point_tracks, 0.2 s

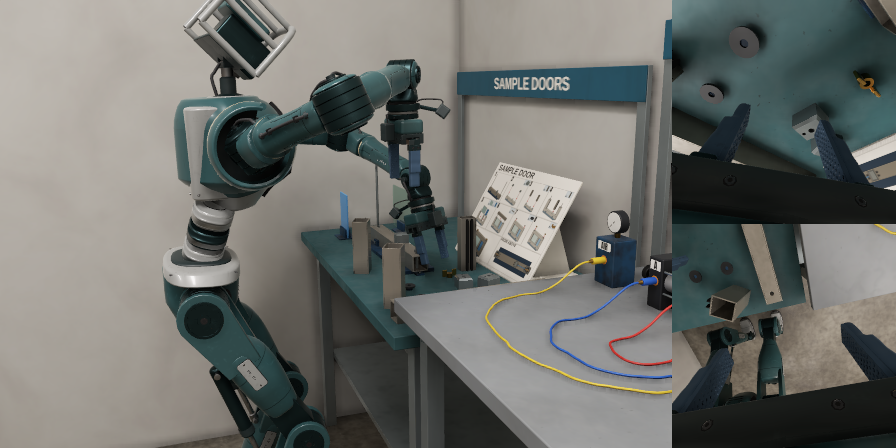R 143 -100 1358, 4 97 22, 24 21 -95, 110. L 253 84 1655, 24 97 0, 75 -18 64, 67. Base. Camera 546, -4 -97 -22
0: (402.0, 118.0, 1.331)
1: (392.9, 171.5, 1.420)
2: (414.2, 180.0, 1.297)
10: (422.5, 210.2, 1.655)
11: (444.4, 252.0, 1.683)
12: (422.4, 259.3, 1.628)
base: (0.000, 0.000, 0.000)

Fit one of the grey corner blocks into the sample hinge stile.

10: (422.9, 211.6, 1.656)
11: (446.9, 251.8, 1.685)
12: (429.2, 259.9, 1.621)
